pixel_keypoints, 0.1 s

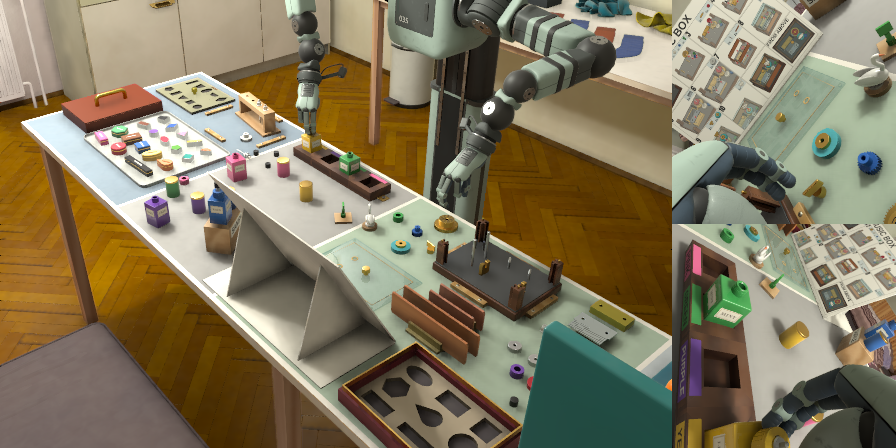R -65 -256 1924, 0 83 56, -14 56 -82, 17, tips 13 23 104, 20 51 105, 6 54 105, -8 34 49. L 260 -58 1586, 1 83 56, 78 -35 52, 51, tips 12 -8 104, 20 -70 105, 6 -71 106, -8 -34 56. Base. Camera 942, 0 -83 -56

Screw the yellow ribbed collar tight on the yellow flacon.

R474293500477354496473358503t501510497i499495498m500494498r500501498 L621387500628450501604468499t500500500i500501500m500500500r500500500 B500500500
